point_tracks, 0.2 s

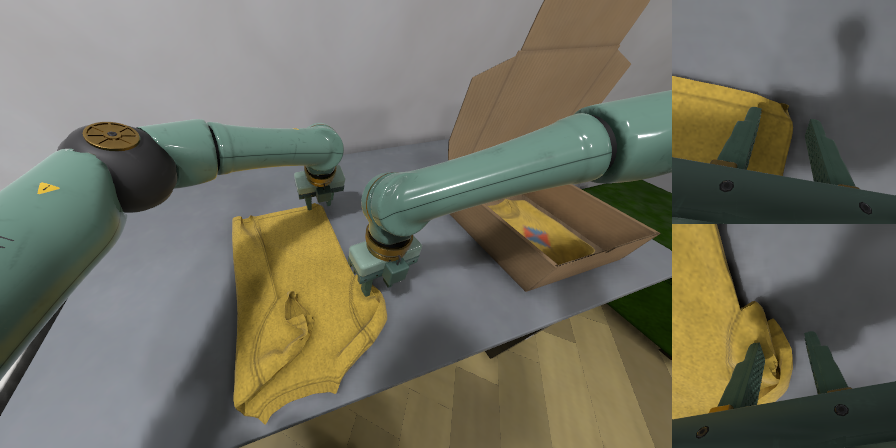R 81 119 441, 1 71 71, 92 -28 26, 40. L -47 -58 617, -9 43 90, 95 -22 21, 44. Base. Head 0 45. Camera 423, 0 -71 -71
0: (385.3, 244.7, 0.356)
1: (362.7, 289.0, 0.433)
2: (389.3, 278.3, 0.449)
10: (319.1, 174.8, 0.509)
11: (328.9, 199.8, 0.624)
12: (306.5, 204.5, 0.610)
base: (0.000, 0.000, 0.000)
head: (-0.001, 0.786)

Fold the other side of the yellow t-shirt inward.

0: (384.0, 247.8, 0.361)
1: (361.9, 291.1, 0.438)
2: (388.2, 280.5, 0.454)
10: (319.1, 177.2, 0.513)
11: (329.0, 201.5, 0.627)
12: (306.7, 206.2, 0.614)
head: (0.000, 0.785)
